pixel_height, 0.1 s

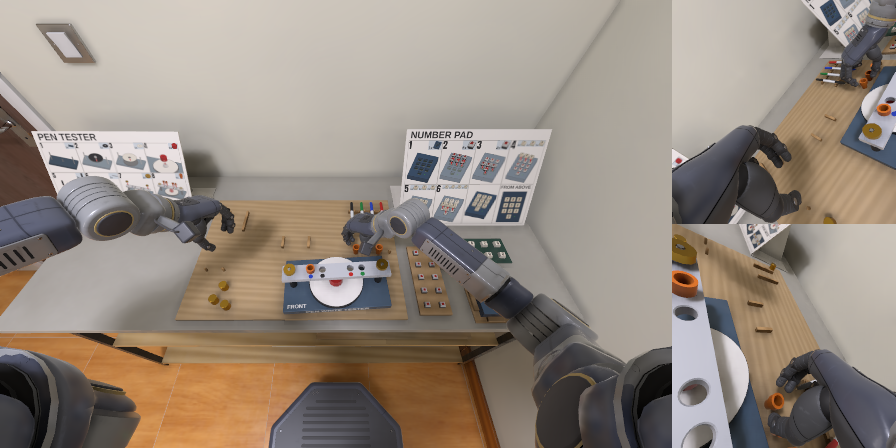R 61 623 411, 0 100 -1, -71 0 70, 34, tips 15 23 124, 24 71 125, 6 71 125, -10 40 66, -21 39 59. L -261 466 330, 0 100 0, -38 0 -93, 38, tips 15 -20 125, 24 -74 125, 6 -73 125, -10 -40 66, -21 -39 59. Base. Head 0 52. Camera 676, 0 79 62, 100 0 0

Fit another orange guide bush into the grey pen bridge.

R356246043500500500501t500500500i500500500m500501500r500500500l500500499 L218236210500500500501t500500500m500500500r500500500l500500500 B500500500
